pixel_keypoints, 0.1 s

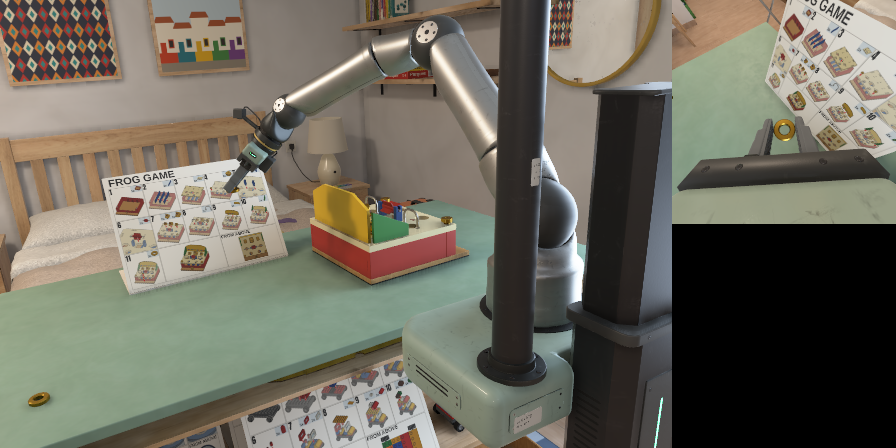R -246 -93 1226, -64 72 29, 9 -30 95, 31. Base. Camera 502, -7 -95 -29

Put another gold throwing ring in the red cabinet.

R452378521421438522424432513
